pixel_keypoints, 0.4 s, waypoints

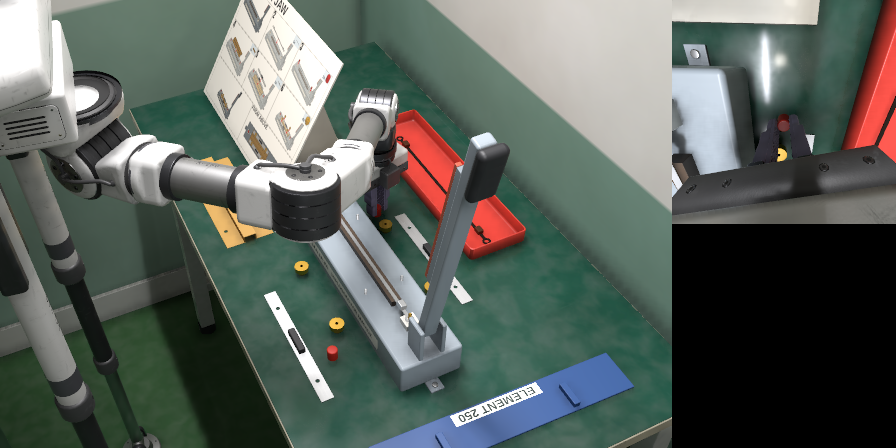R 77 -34 1538, 3 72 69, 78 -45 44, 16. Base. Camera 1055, -3 -73 -69

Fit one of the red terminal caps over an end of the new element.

R531337456526422459537412457
